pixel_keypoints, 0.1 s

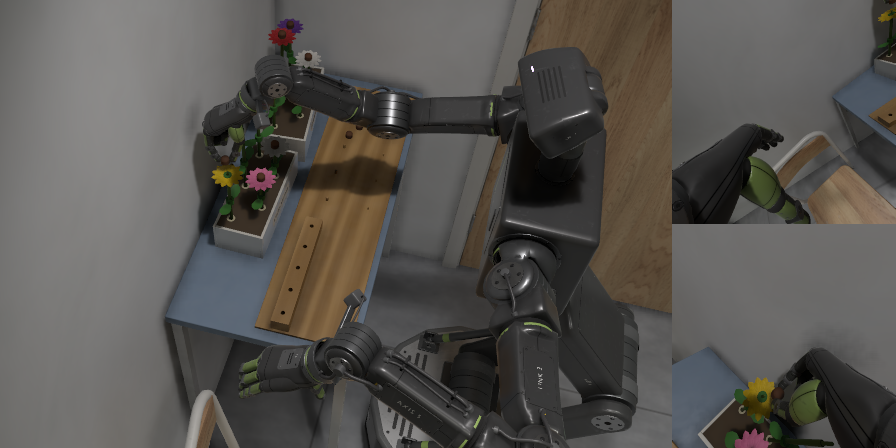R -231 -141 1636, -4 68 74, -100 -2 -4, 6, tips 15 31 125, 16 60 126, 6 44 68, -10 41 60, -22 41 55. L -83 261 1283, -5 60 80, 97 23 -11, 96, tips 15 12 123, 21 -106 124, 4 -106 125, -13 -107 122, -28 -104 102. Base. Camera 2254, 5 -60 -80

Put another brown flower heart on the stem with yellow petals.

R386332500394400500384400500t501508498i501493498m500500500r500500500l500500500 L448685500 B500500500
